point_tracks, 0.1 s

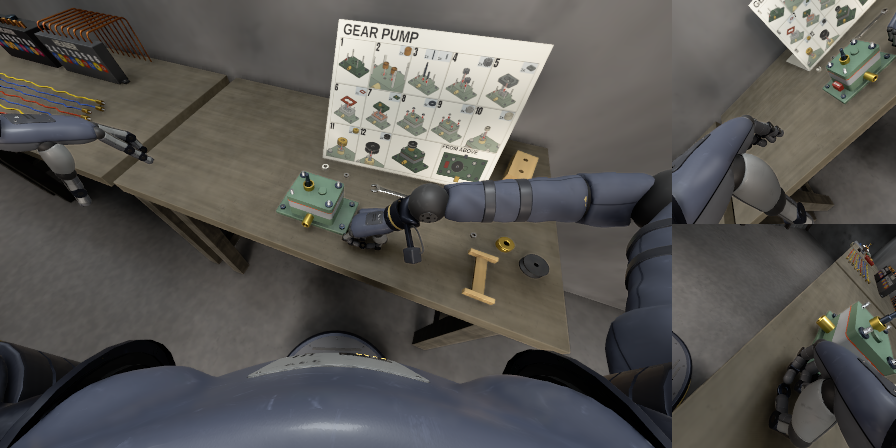R 68 57 610, 0 52 85, -98 -17 11, 6, tips 18 31 106, 18 61 107, 6 44 73, -10 40 65, -21 39 59. L -391 -84 418, 0 52 85, -52 73 -45, 96, tips 15 12 123, 21 -106 124, 4 -106 125, -13 -107 122, -28 -104 102. Base. Head 1 58. Camera 1405, 0 -52 -85
0: (366.5, 220.6, 0.508)
1: (366.3, 246.1, 0.608)
2: (356.2, 244.2, 0.611)
3: (0.018, 0.031, 0.106)
4: (0.018, 0.061, 0.107)
5: (0.006, 0.044, 0.073)
6: (-0.010, 0.040, 0.065)
7: (-0.021, 0.039, 0.059)
10: (43.6, 113.9, 0.316)
11: (82.6, 198.2, 0.392)
12: (143.8, 156.2, 0.444)
13: (0.015, 0.012, 0.123)
14: (0.021, -0.106, 0.124)
15: (0.004, -0.106, 0.125)
16: (-0.013, -0.107, 0.122)
17: (-0.028, -0.104, 0.102)
base: (0.000, 0.000, 0.000)
head: (0.023, 1.019)

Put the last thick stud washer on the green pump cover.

0: (367.2, 219.2, 0.501)
1: (365.8, 245.0, 0.602)
2: (358.0, 243.6, 0.605)
3: (0.018, 0.034, 0.105)
4: (0.019, 0.056, 0.106)
5: (0.006, 0.044, 0.071)
6: (-0.010, 0.040, 0.062)
7: (-0.021, 0.039, 0.056)
10: (43.7, 113.8, 0.316)
11: (82.7, 198.1, 0.392)
12: (143.8, 156.1, 0.444)
